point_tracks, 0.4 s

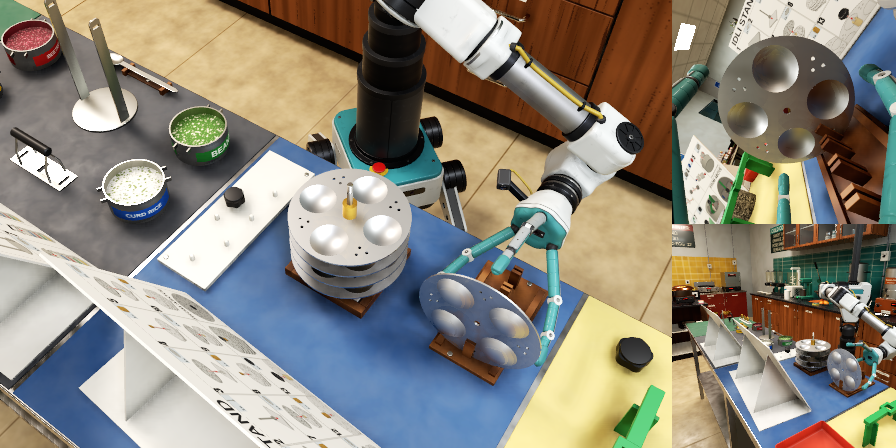R 193 107 907, -57 67 -47, 2 59 81, 175, tips 0 -96 200, 84 48 200, -83 48 200. Base. Camera 879, 0 -62 -79
0: (527.1, 242.4, 0.964)
1: (498.0, 265.4, 0.829)
2: (475.2, 340.9, 0.986)
3: (0.000, -0.096, 0.200)
4: (0.084, 0.048, 0.200)
5: (-0.083, 0.048, 0.200)
base: (0.000, 0.000, 0.000)

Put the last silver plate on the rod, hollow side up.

0: (525.7, 247.2, 0.972)
1: (498.5, 266.6, 0.835)
2: (473.9, 345.5, 0.989)
3: (0.000, -0.095, 0.200)
